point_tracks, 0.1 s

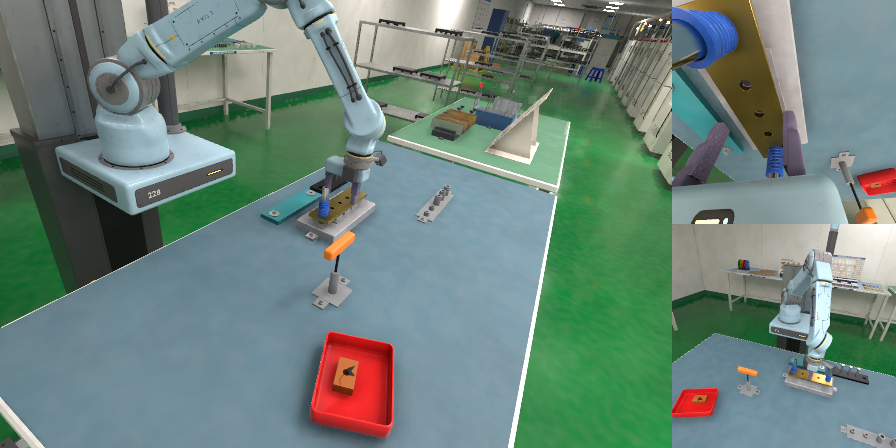R 40 -65 911, -13 85 51, 85 36 -39, 66. Base. Camera 486, 13 -85 -52
0: (358.7, 151.2, 0.850)
1: (336.3, 191.4, 0.928)
2: (366.2, 202.8, 0.894)
base: (0.000, 0.000, 0.000)

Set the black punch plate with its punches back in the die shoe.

0: (362.2, 131.0, 0.828)
1: (339.0, 174.0, 0.906)
2: (369.7, 184.9, 0.872)
